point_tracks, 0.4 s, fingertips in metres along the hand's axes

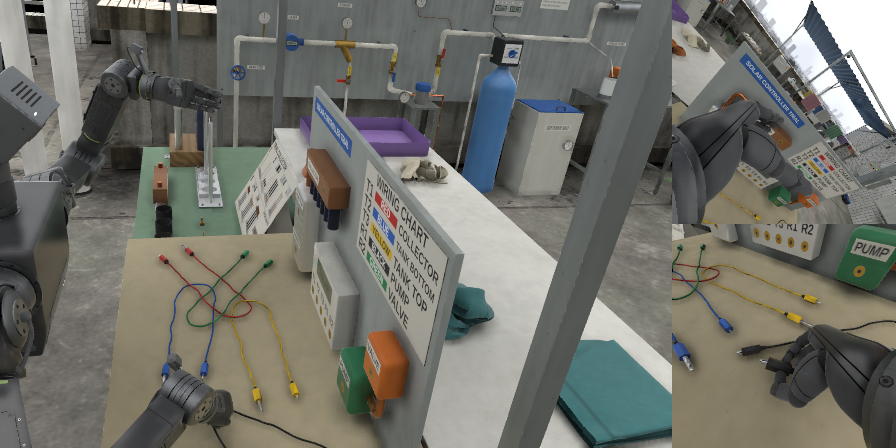R -258 362 1090, -52 51 68, 81 4 59, 4, tips 14 27 90, 15 49 91, 5 37 53, -8 33 49, -18 33 44. L -300 -283 1239, 68 40 -62, -70 11 -70, 81, tips 13 10 103, 18 -89 104, 3 -89 105, -11 -90 102, -24 -88 86. Base. Camera 879, 10 -88 -46
0: (225.6, 391.0, 1.009)
1: (195.4, 411.3, 1.083)
2: (207.1, 409.3, 1.097)
3 thumb: (0.014, 0.027, 0.090)
4 index: (0.015, 0.049, 0.091)
5 middle: (0.005, 0.037, 0.053)
6 ring: (-0.008, 0.033, 0.049)
7 little: (-0.018, 0.033, 0.044)
10: (171.2, 81.0, 1.314)
11: (177.8, 93.0, 1.204)
12: (217.8, 95.5, 1.275)
13 thumb: (0.013, 0.010, 0.103)
14 index: (0.018, -0.089, 0.104)
15 middle: (0.003, -0.089, 0.105)
16 ring: (-0.011, -0.090, 0.102)
17 little: (-0.024, -0.088, 0.086)
base: (0.000, 0.000, 0.000)

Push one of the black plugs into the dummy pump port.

0: (247.2, 398.6, 1.001)
1: (223.4, 403.6, 1.097)
2: (232.9, 406.5, 1.103)
3 thumb: (0.017, 0.040, 0.084)
4 index: (0.018, 0.038, 0.085)
6 ring: (-0.008, 0.035, 0.047)
7 little: (-0.018, 0.035, 0.042)
10: (171.1, 81.0, 1.314)
11: (177.7, 93.0, 1.204)
12: (217.7, 95.5, 1.275)
